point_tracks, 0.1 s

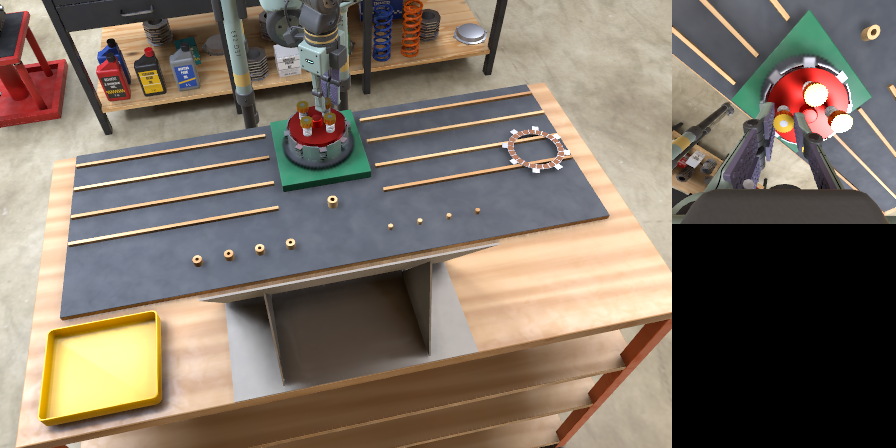R -23 -259 1196, 3 61 79, -55 67 -50, 23. Base. Camera 926, -3 -61 -79
0: (321.2, 48.9, 1.101)
1: (329.8, 92.3, 1.206)
2: (318.3, 103.9, 1.185)
base: (0.000, 0.000, 0.000)

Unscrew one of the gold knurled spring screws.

0: (321.2, 48.9, 1.101)
1: (324.5, 93.1, 1.206)
2: (323.6, 103.1, 1.186)
